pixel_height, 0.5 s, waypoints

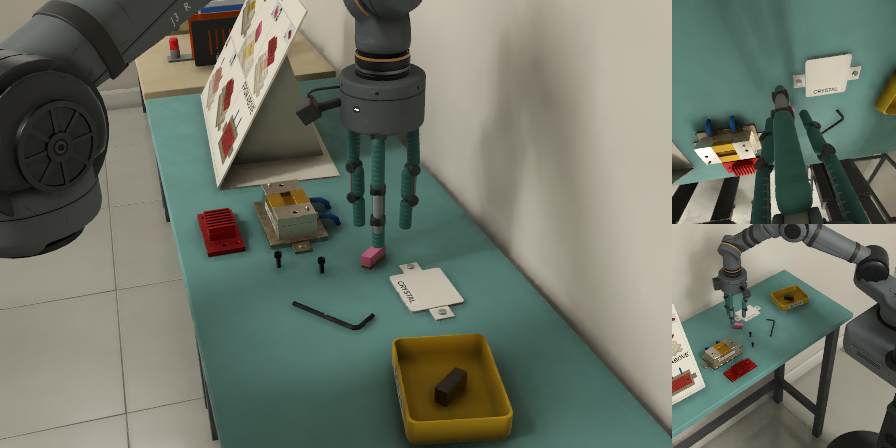R 45 494 885, -1 100 -1, 78 0 -62, 53. Base. Camera 550, -1 49 87, 100 2 0

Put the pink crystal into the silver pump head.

R377248022500489500487 B500500500
